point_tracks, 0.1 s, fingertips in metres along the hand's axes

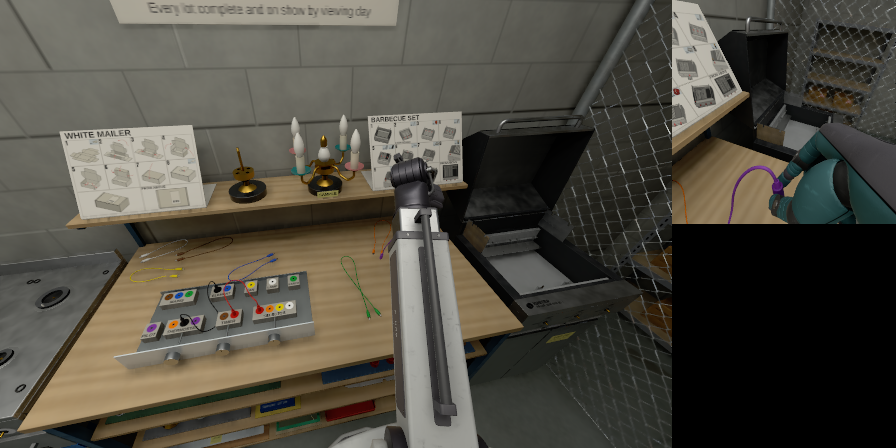R 256 -60 749, -9 38 92, 98 -12 14, 0, tips 13 40 123, 16 63 122, 7 33 75, -9 30 70, -18 31 63. Base. Camera 825, 0 -79 -61
0: (435.0, 183.1, 0.639)
1: (413.9, 204.0, 0.748)
2: (419.9, 203.3, 0.751)
3 thumb: (0.013, 0.040, 0.123)
4 index: (0.016, 0.063, 0.122)
5 middle: (0.007, 0.033, 0.075)
6 ring: (-0.009, 0.030, 0.070)
7 little: (-0.018, 0.031, 0.063)
base: (0.000, 0.000, 0.000)

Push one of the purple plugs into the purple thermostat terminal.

0: (435.0, 183.0, 0.639)
1: (413.9, 204.0, 0.748)
2: (419.9, 203.3, 0.751)
3 thumb: (0.014, 0.047, 0.121)
4 index: (0.016, 0.058, 0.121)
5 middle: (0.007, 0.033, 0.077)
6 ring: (-0.008, 0.030, 0.069)
7 little: (-0.017, 0.031, 0.063)
